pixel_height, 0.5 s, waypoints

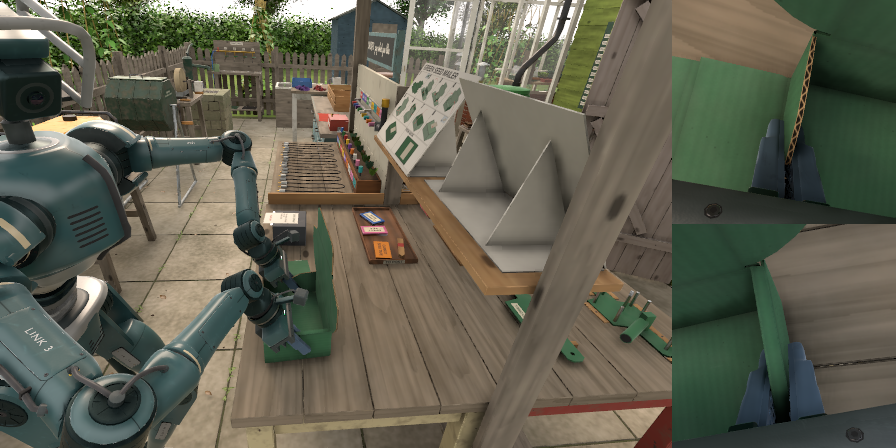R -41 609 554, 56 82 11, 19 0 -98, 9. L -78 625 771, 55 83 10, 18 0 -98, 3. Base. Camera 648, 2 48 88, 100 -5 0

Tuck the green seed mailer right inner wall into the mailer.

R304355005500500501495 L296290012499502500497 B500500500
